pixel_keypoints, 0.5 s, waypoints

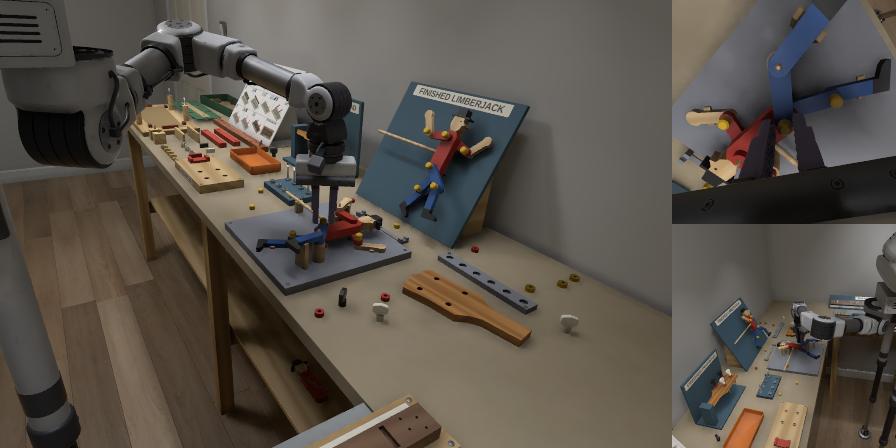R -25 -14 866, -5 91 42, -100 -3 -6, 20. Base. Camera 440, 5 -90 -43

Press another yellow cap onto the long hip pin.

R489392498 B500500500
